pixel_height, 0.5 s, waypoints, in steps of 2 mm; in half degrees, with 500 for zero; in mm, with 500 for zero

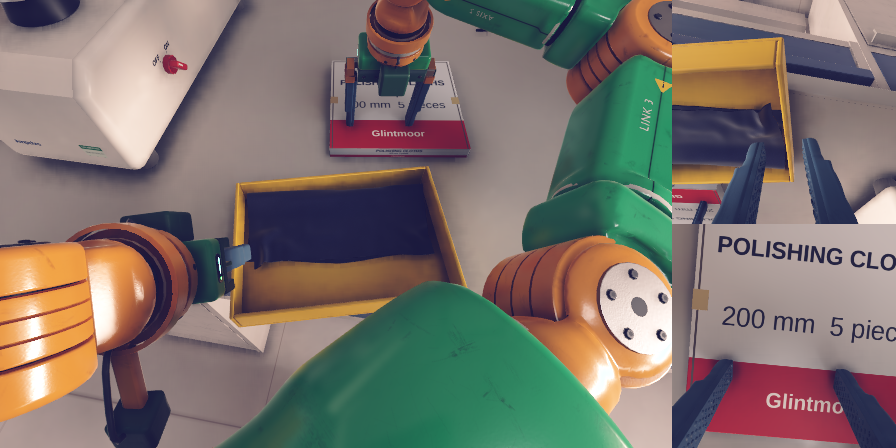R 67 361 398, 0 98 22, 100 0 0, 79. L -116 315 145, 0 86 51, -99 7 -11, 29. Camera 1200, 0 86 50, 100 0 0

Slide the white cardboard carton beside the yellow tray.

R324137415499488500501 L222254442500500500500
